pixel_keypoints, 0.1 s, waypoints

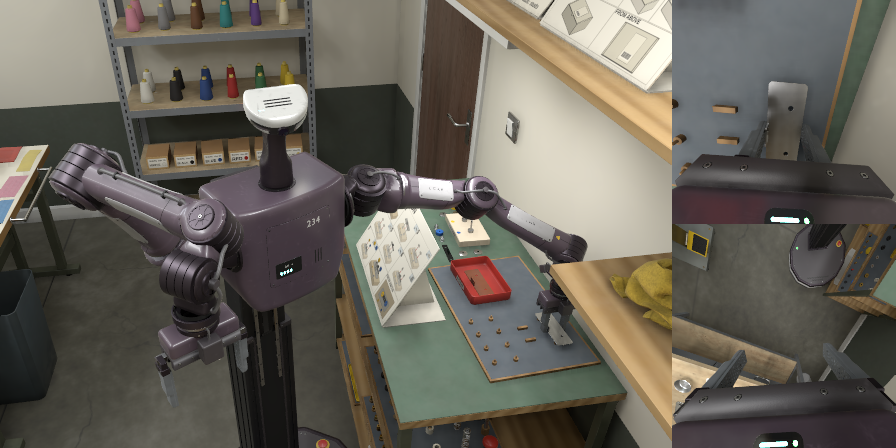R -203 248 978, 1 84 55, 80 -33 50, 110. L 621 291 1759, 1 84 55, 98 -12 17, 47. Base. Camera 1238, -1 -84 -55

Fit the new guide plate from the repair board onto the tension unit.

R362647500334760500408704500 L725590491725637491707642492 B500500500
